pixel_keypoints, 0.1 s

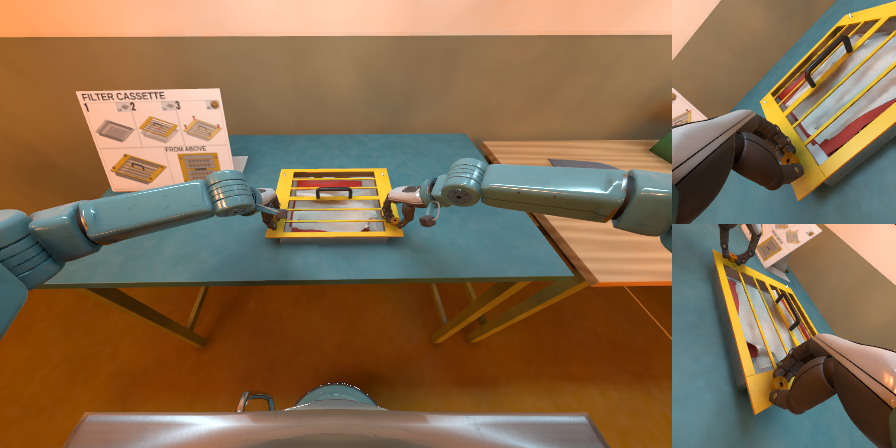R 161 -8 613, -1 64 77, -61 -61 51, 16, tips 13 31 124, 24 60 124, 6 64 125. L -173 -8 613, 0 64 77, 0 77 -64, 15, tips 21 -30 124, 25 -60 125, 6 -59 125. Base. Head 0 50. Camera 521, 0 -64 -77

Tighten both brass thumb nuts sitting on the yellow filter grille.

R568443503561496508555489497t501502500i500499500m500499500 L425444501435499508436490493t498498500i499501500m500501500 E499500
